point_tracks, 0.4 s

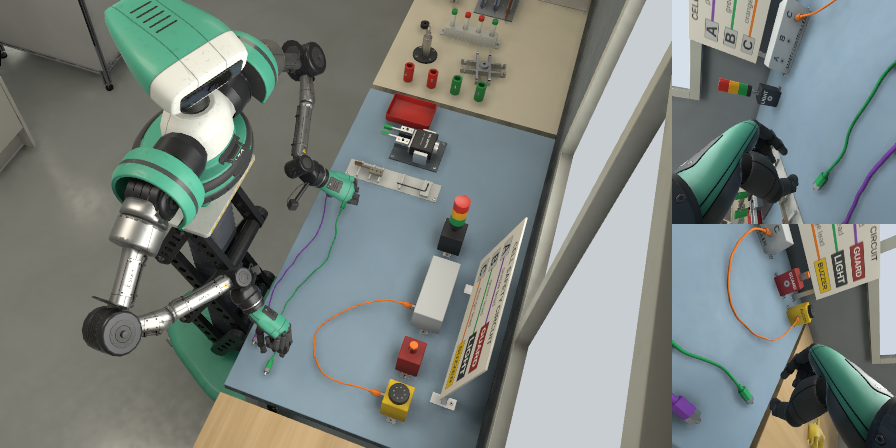R -159 319 1715, -12 89 43, 97 19 -13, 19, tips 15 23 124, 15 71 125, 6 43 74, -10 40 66, -21 39 60. L 33 -76 1991, 24 12 96, -88 -38 27, 19, tips 15 -23 124, 16 -70 125, 6 -43 74, -10 -40 66, -21 -39 59. Base. Camera 1681, 2 -57 -82
0: (276.1, 309.6, 1.663)
1: (264.7, 347.9, 1.717)
2: (279.5, 351.3, 1.712)
3: (0.015, 0.023, 0.124)
4: (0.015, 0.071, 0.125)
5: (0.006, 0.043, 0.074)
6: (-0.010, 0.040, 0.066)
7: (-0.021, 0.039, 0.060)
10: (336.4, 189.9, 1.876)
11: (340.3, 194.5, 1.997)
12: (352.2, 199.4, 1.986)
13: (0.015, -0.023, 0.124)
14: (0.016, -0.070, 0.125)
15: (0.006, -0.043, 0.074)
16: (-0.010, -0.040, 0.066)
17: (-0.021, -0.039, 0.059)
base: (0.000, 0.000, 0.000)

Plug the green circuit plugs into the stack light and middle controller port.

0: (272.5, 310.2, 1.674)
1: (258.4, 346.4, 1.730)
2: (272.4, 351.5, 1.723)
3: (0.015, 0.024, 0.124)
10: (335.3, 186.5, 1.898)
11: (336.2, 190.3, 2.019)
12: (348.7, 194.2, 2.011)
15: (0.006, -0.043, 0.075)
